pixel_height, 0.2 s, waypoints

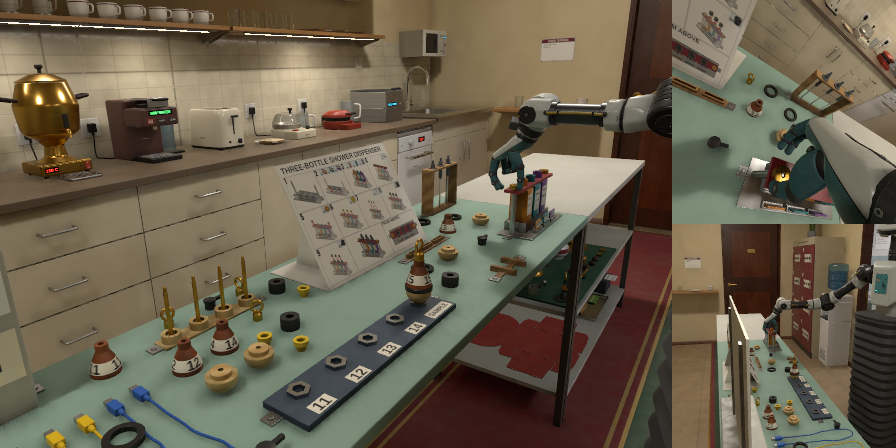R 464 313 1340, 9 99 -11, -61 14 78, 45, tips 12 13 125, 24 73 125, 7 73 125, -10 41 66, -21 39 60. Base. Camera 459, -1 29 96, 100 3 0

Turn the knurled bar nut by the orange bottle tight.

R499183146500500501496t506505500i500500500m500500500l499500500 B500500500
